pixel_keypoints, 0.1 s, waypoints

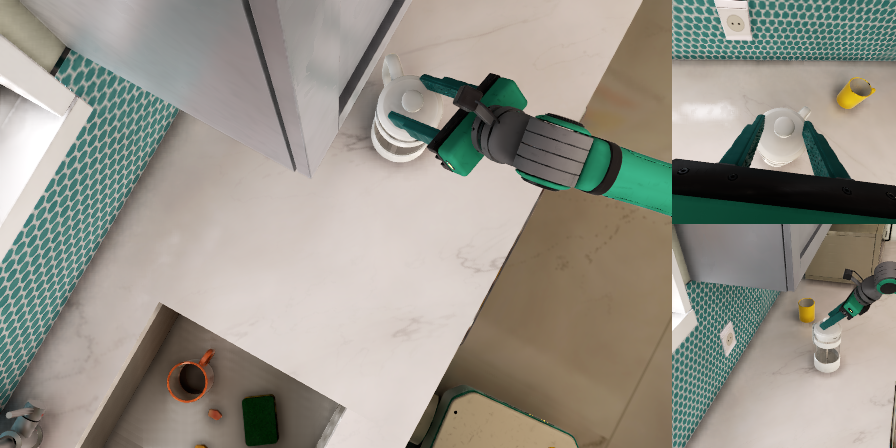R 112 -175 1074, -49 -34 80, 65 -76 8, 60. Camera 1270, 0 -10 -99

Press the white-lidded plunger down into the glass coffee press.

R630344499560347499595286499
